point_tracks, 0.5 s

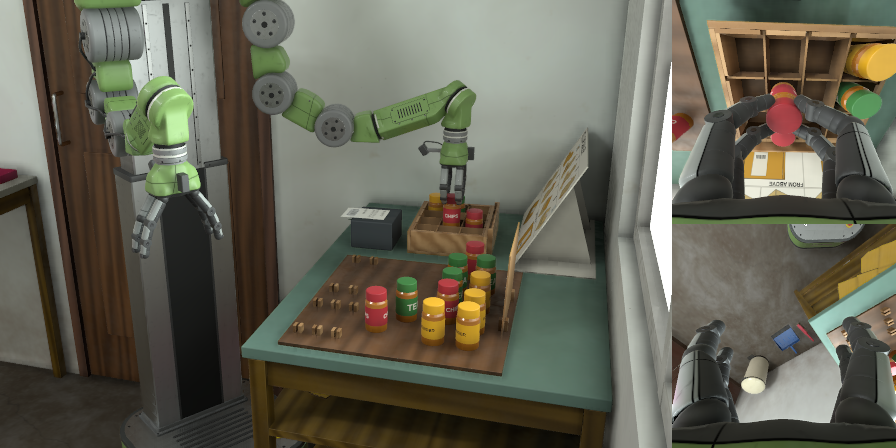R -292 28 1377, 2 94 33, 80 -22 57, 126, tips 18 -74 147, 18 74 147, -18 74 147, -18 -74 147. L 299 -67 1906, 1 94 34, 27 -33 90, 20, tips 18 18 145, 18 -18 145, -18 -17 145, -18 17 145. Base. Camera 1502, -2 -94 -33
0: (171.3, 175.7, 1.337)
1: (139.9, 247.4, 1.335)
2: (212.3, 229.5, 1.418)
3: (0.018, -0.074, 0.147)
4: (0.018, 0.074, 0.147)
5: (-0.018, 0.074, 0.147)
6: (-0.018, -0.074, 0.147)
10: (453.6, 151.1, 1.865)
11: (452.6, 194.4, 1.924)
12: (450.6, 199.0, 1.888)
13: (0.018, 0.018, 0.145)
14: (0.018, -0.018, 0.145)
15: (-0.018, -0.017, 0.145)
16: (-0.018, 0.017, 0.145)
base: (0.000, 0.000, 0.000)

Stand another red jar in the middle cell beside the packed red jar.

10: (453.1, 165.1, 1.878)
11: (452.0, 208.7, 1.929)
12: (450.7, 211.7, 1.907)
13: (0.019, 0.006, 0.141)
14: (0.019, -0.001, 0.139)
15: (-0.017, -0.004, 0.140)
16: (-0.017, 0.004, 0.140)
